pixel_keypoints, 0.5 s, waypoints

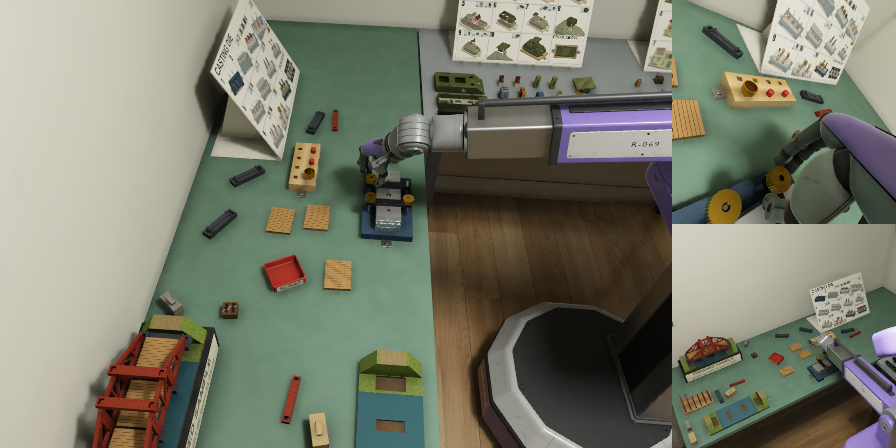R 86 -111 1297, 0 66 75, -53 -63 56, 30, tips 14 25 122, 23 70 123, 6 70 123, -8 30 74, -18 31 65. Base. Camera 975, 2 -66 -75

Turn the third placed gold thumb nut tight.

R538370500543429512527429489t500500500i500500500m500500500r500501503l500502506 B500500500
